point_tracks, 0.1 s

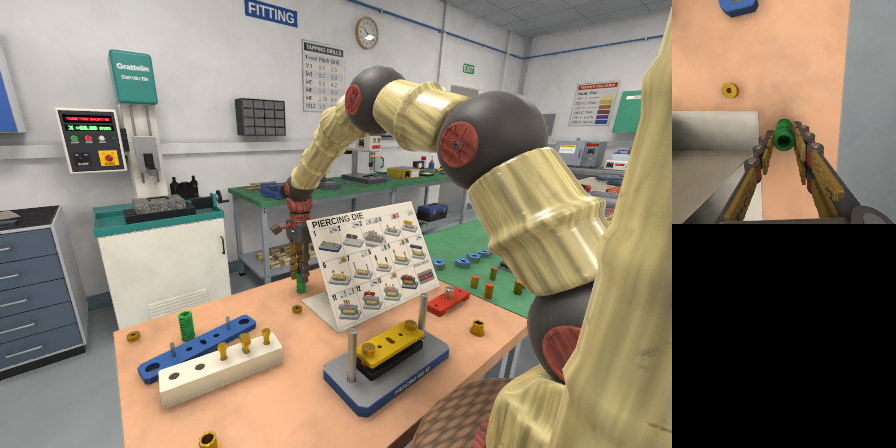R -110 159 958, -1 96 29, -63 -23 74, 29. Base. Camera 496, 1 -96 -29
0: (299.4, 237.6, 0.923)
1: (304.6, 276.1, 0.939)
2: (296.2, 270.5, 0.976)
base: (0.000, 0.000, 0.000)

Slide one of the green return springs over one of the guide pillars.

0: (298.9, 232.3, 0.918)
1: (301.6, 269.4, 0.946)
2: (298.1, 267.3, 0.961)
